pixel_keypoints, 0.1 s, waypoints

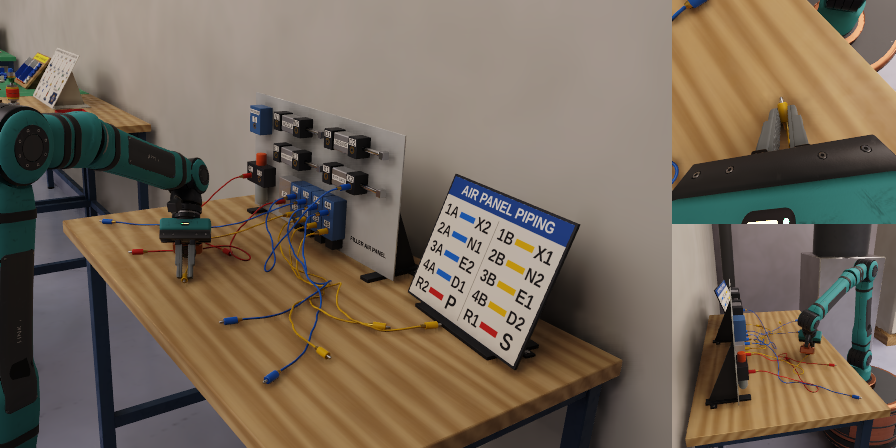R -336 109 1489, 3 97 -24, -99 0 -15, 12. Base. Camera 617, 5 -95 -32

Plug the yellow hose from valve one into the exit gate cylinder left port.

R351485494354563494346563495 B500500500
